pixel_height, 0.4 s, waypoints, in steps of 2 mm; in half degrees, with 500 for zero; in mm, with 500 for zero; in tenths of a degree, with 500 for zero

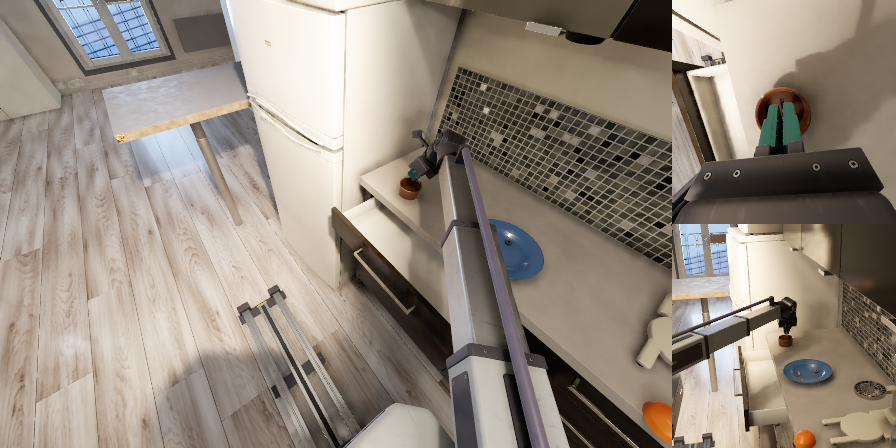R 273 570 713, -26 89 37, 82 0 58, 4. Base. Camera 1549, 0 76 65, 100 0 0

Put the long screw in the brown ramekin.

R412174489500500500496
